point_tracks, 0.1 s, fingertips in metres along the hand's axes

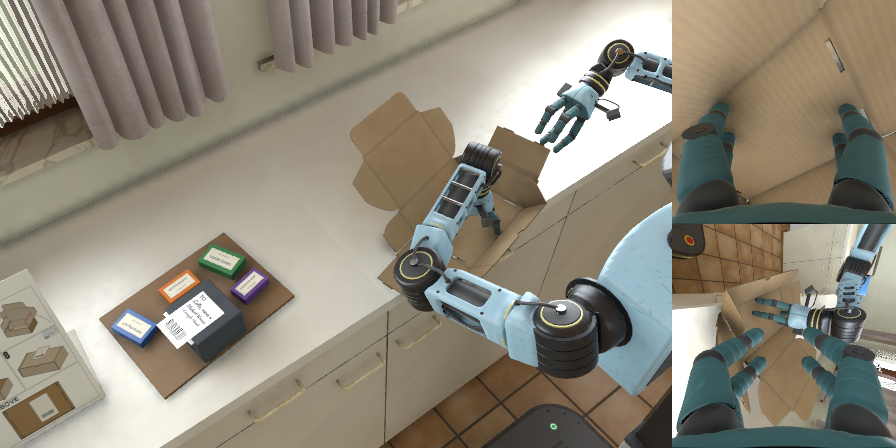R 474 -191 1354, -62 78 9, -47 -28 -84, 40, tips 18 -28 131, 19 28 131, -19 28 131, -19 -29 131. L 309 12 1426, 5 65 76, -98 18 -9, 112, tips 19 65 132, 19 -66 131, -19 -66 131, -19 66 131. Base. Camera 1119, -5 -65 -76
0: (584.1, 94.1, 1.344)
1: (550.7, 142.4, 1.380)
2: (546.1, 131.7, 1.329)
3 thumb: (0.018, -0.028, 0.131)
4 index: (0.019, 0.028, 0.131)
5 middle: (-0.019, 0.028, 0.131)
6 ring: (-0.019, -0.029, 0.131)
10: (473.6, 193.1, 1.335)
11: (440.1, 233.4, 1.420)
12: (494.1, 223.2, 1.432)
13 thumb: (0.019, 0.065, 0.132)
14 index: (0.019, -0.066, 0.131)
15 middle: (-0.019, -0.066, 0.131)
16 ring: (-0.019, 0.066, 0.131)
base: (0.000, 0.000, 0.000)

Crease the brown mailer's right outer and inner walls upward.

0: (583.8, 94.1, 1.344)
1: (550.5, 142.4, 1.380)
2: (545.8, 131.6, 1.330)
3 thumb: (0.019, -0.028, 0.131)
5 middle: (-0.019, 0.028, 0.132)
10: (474.5, 197.8, 1.337)
11: (442.7, 235.2, 1.427)
12: (493.3, 230.4, 1.429)
13 thumb: (0.018, 0.061, 0.133)
14 index: (0.019, -0.058, 0.134)
15 middle: (-0.019, -0.064, 0.132)
16 ring: (-0.019, 0.062, 0.133)
